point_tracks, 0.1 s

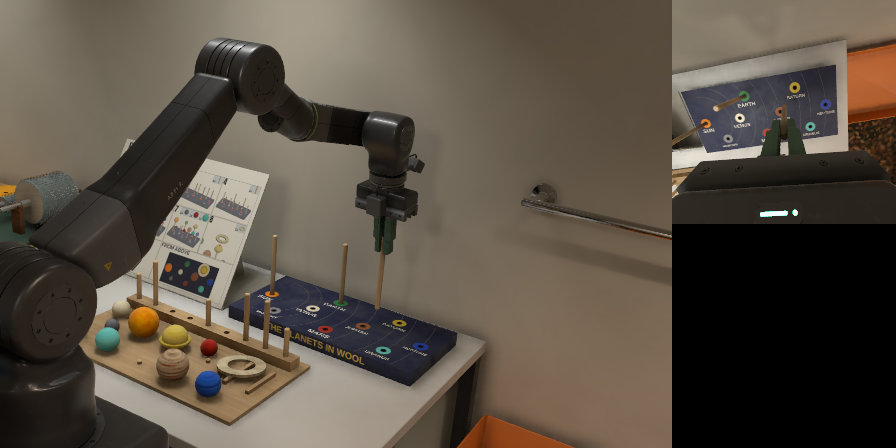R 92 43 1496, -3 92 40, 80 26 -55, 9. Base. Camera 731, 7 -94 -34
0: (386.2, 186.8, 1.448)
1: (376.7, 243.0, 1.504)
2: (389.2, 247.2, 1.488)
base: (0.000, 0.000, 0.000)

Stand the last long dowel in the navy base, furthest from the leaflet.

0: (403.7, 191.7, 1.461)
1: (396.0, 248.0, 1.514)
2: (404.7, 250.9, 1.503)
